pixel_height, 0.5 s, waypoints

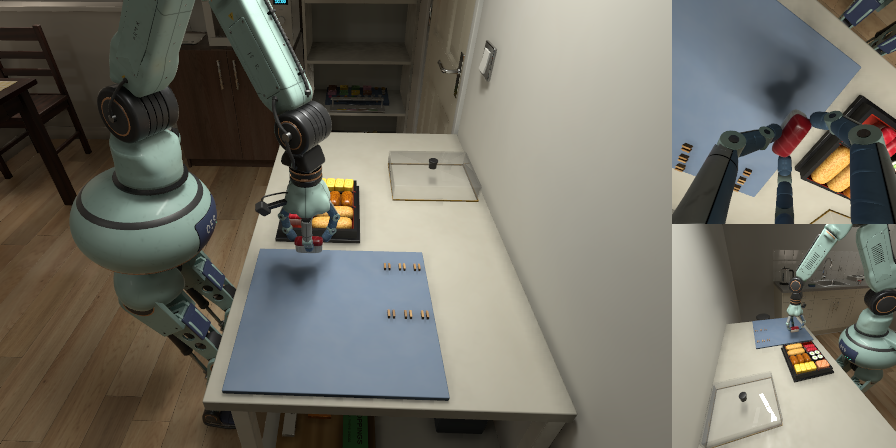R -55 555 649, 0 100 -1, 1 1 100, 44, tips 0 -11 146, 36 21 147, -32 20 147. Base. Camera 641, 0 62 79, 100 0 0

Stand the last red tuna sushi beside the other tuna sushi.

R297212084501501500485t500502499i496498499m504498499 B499500500
